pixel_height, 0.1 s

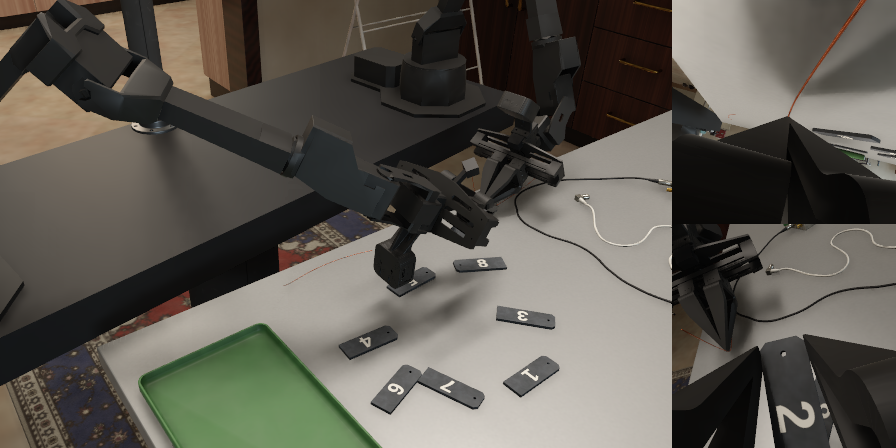R 190 438 717, 71 43 56, 59 7 -80, 24. L 224 509 849, -62 52 -59, 69 1 -72, 0. Camera 535, 0 54 84, 100 0 0

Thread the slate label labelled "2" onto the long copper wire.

R476204094500500501490 L482201026500500500500
